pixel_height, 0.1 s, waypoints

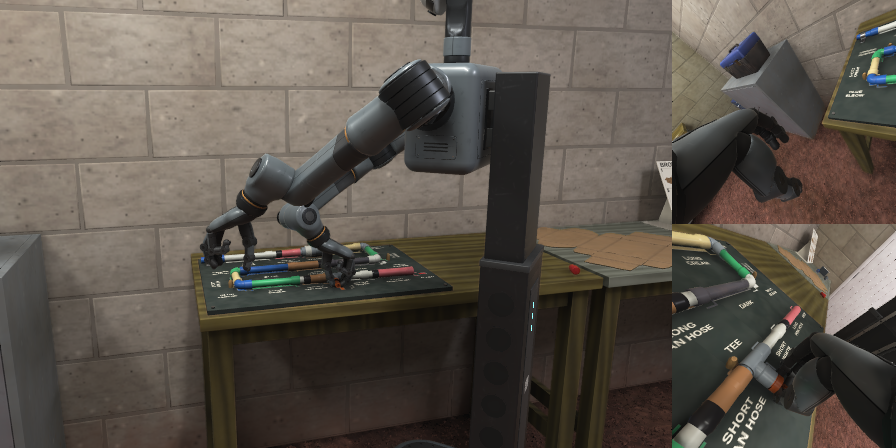R 7 511 1492, 0 100 1, 94 0 34, 11, tips 13 30 123, 25 61 125, 6 54 124, -14 43 56. L -222 358 1167, 0 100 -1, 94 0 -35, 56, tips 16 -11 123, 27 -83 124, 6 -83 124, -13 -40 67. Base. Camera 543, 0 23 97, 100 0 0

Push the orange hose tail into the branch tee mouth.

R337279032499499501489t501504499i500498500m500499499r500500500 L231262185500500500501t501501501i500500500m500500500r500500500
